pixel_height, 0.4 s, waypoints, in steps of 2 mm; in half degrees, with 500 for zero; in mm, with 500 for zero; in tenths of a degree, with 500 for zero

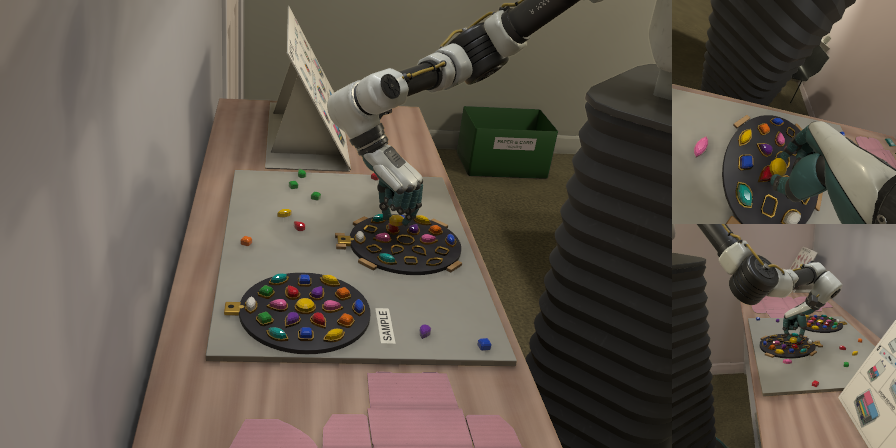R 156 652 1217, 0 100 0, 87 0 -50, 12, tips 15 28 125, 15 65 126, 7 44 68, -10 41 61, -22 40 55. Base. Camera 1510, 3 49 87, 100 -6 0

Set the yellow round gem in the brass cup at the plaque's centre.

R407227424500495500488t500508498i501493498m500500500r500500500l501499501 B500500500
